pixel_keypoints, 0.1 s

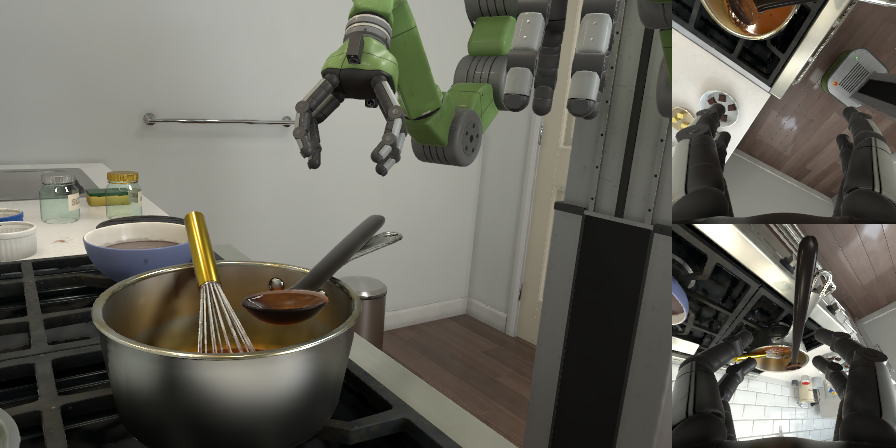R 11 -82 668, -18 95 -27, 96 10 -26, 69, tips 18 -43 147, 18 43 147, -18 43 147, -18 -43 147. L 159 -90 397, -9 97 21, 43 -16 89, 126, tips 18 74 147, 18 -74 147, -18 -74 147, -18 74 147. Camera 278, 5 -97 -23

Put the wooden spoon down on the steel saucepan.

done
